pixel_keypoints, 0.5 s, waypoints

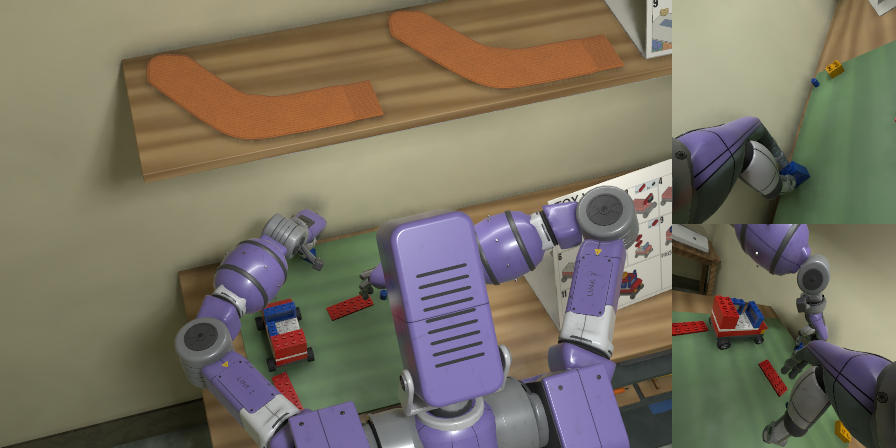R 98 158 1706, 0 59 80, -78 -50 37, 75, tips 15 2 124, 24 91 125, 6 92 125, -10 40 66. L -61 52 1861, -12 50 86, -49 72 -49, 4, tips 15 -32 124, 16 -59 125, 6 -44 73, -10 -40 65. Base. Camera 2361, 0 -59 -81

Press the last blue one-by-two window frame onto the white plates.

R551568500569638499529598501t500500500m500500500r500500499 L486497486478542488483534486t501487496i502513495m500500495r500500495
